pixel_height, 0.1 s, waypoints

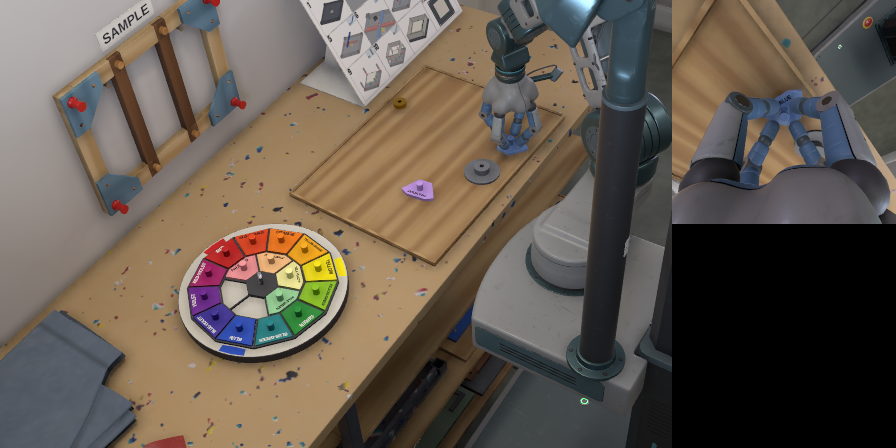R 191 1349 1509, 0 100 0, -55 0 -83, 27, tips 0 -22 158, 23 0 158, 0 23 157, -23 0 158. Base. Camera 1388, -9 72 69, 99 13 0

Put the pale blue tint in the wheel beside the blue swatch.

R509136034500500500485t500507500i492500499m500493500r508500499 B501500500
